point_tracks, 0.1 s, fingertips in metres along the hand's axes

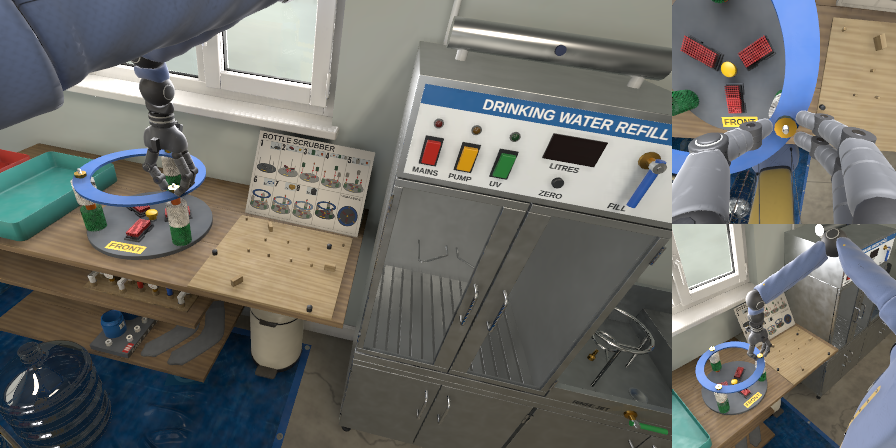R -462 -109 1024, -11 82 56, 98 19 -9, 29, tips 0 -26 176, 15 25 178, -15 25 178. Base. Camera 760, 11 -82 -57
0: (165.2, 144.2, 0.957)
1: (163.5, 182.7, 1.026)
2: (179.7, 185.9, 1.022)
3 thumb: (0.000, -0.026, 0.176)
4 index: (0.015, 0.025, 0.178)
5 middle: (-0.015, 0.025, 0.178)
base: (0.000, 0.000, 0.000)

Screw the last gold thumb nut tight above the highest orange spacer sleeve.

0: (165.3, 144.0, 0.957)
1: (164.0, 184.2, 1.019)
2: (179.6, 184.0, 1.029)
3 thumb: (0.000, -0.023, 0.176)
4 index: (0.015, 0.021, 0.178)
5 middle: (-0.015, 0.021, 0.178)
